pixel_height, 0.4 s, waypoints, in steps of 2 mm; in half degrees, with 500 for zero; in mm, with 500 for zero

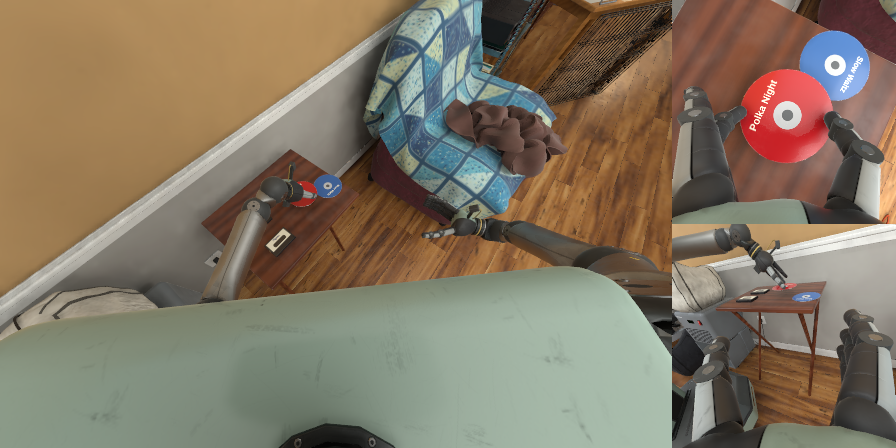R 322 696 370, -96 7 27, 27 8 96, 126, tips 0 -75 145, 23 74 147, 0 74 147, -23 74 147. L -140 719 493, 15 83 54, 96 1 -28, 92, tips 0 58 145, 23 -90 139, 0 -52 147, -23 -90 139. Camera 1437, 0 90 44, 100 0 0

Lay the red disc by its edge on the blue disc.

R427216370500500500500 L315182360498506500485t500496501i500497498m500506500r500496497
